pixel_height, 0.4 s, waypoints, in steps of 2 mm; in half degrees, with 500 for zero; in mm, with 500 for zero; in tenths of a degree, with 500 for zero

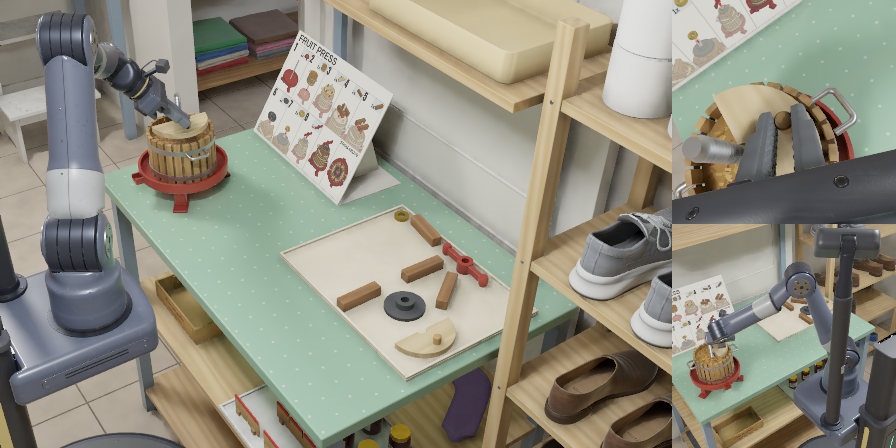R -330 1030 1809, 68 72 16, 22 1 -98, 15. Base. Camera 2093, 1 59 81, 100 -2 0

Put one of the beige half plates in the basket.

R184119531500500500485 B500500500
